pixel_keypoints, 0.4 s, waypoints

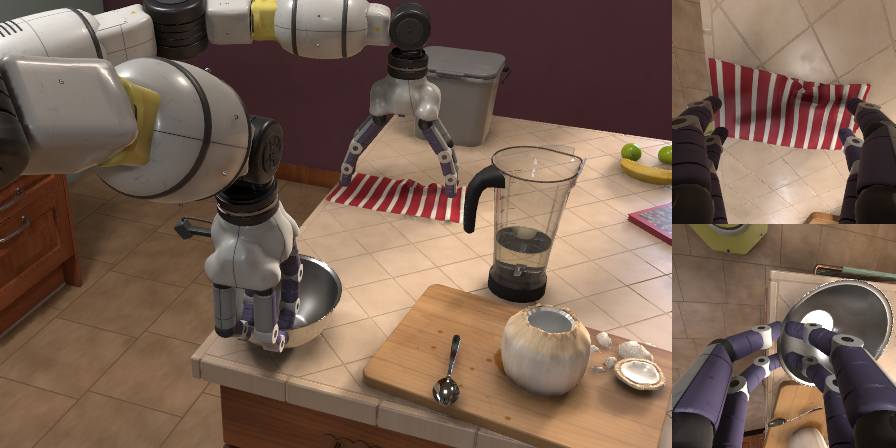R -111 159 1243, 3 76 65, 25 -63 74, 0, tips 30 -10 231, 29 14 232, -29 15 233, -29 -8 231. L 141 -103 1797, -3 88 48, 98 11 -15, 202, tips 30 117 234, 29 -117 234, -29 -117 234, -29 116 235. Camera 816, 2 -88 -48

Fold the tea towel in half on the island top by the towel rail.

R420568500425660500429646500t499519490i500466482m500466482r500532482 L566344496612428496513413496t499500500i500500500m500500500r500500500
